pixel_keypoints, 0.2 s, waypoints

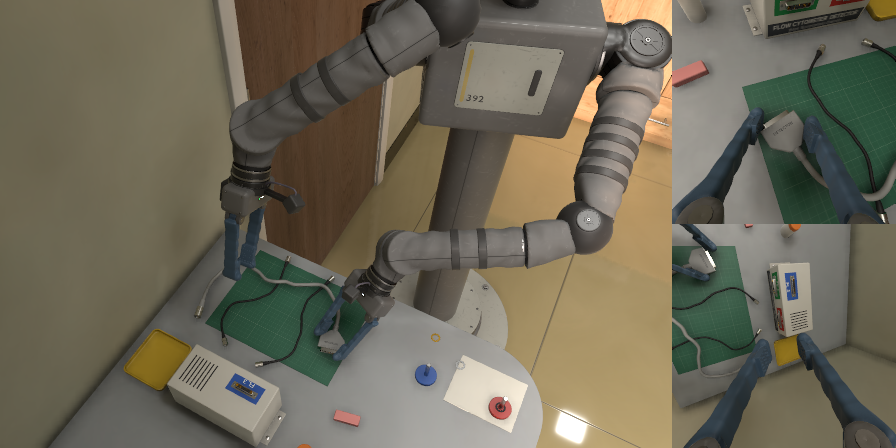R -169 72 1057, -17 88 44, -37 35 -86, 35. L -9 242 1244, -54 76 37, -56 -65 51, 52. Camera 1154, 1 -61 -79

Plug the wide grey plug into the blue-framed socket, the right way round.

R410468500411550500395569500 L527612500487658497503689504
